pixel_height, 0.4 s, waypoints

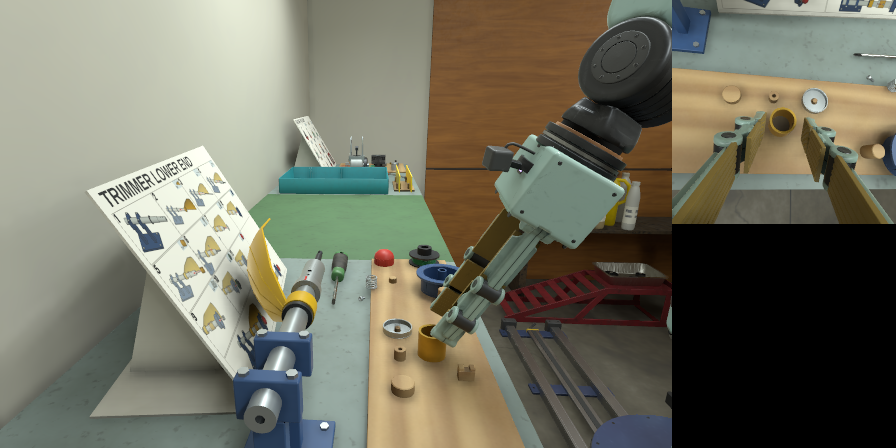R 149 274 507, -47 87 16, 19 -8 98, 50. Base. Camera 347, 0 28 96, 100 1 0

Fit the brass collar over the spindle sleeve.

R449299085494450486509 B500500500
